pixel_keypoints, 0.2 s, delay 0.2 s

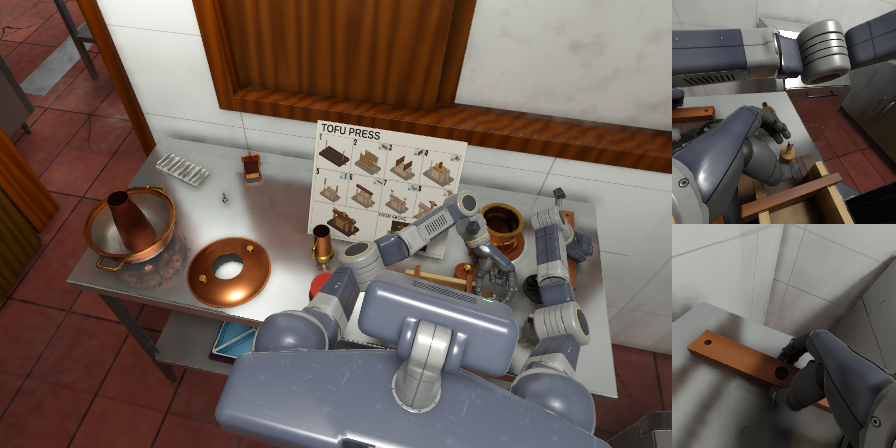R 671 70 1402, 11 32 94, 96 21 -18, 35, tips 15 21 124, 24 71 125, 6 71 125, -10 41 63, -21 40 57. L 382 179 1185, -15 98 14, -97 -17 16, 37, tips 15 -21 125, 23 -73 126, 6 -73 125, -10 -40 66, -22 -40 59. Base. Camera 1179, -2 -61 -79

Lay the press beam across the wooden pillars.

R745515498722532497737536499t501513497i499492498m500494498r500500495l500500497 L665535498644604497665610498t500500500i500500500m500501500r500500500l501500499 B500500500
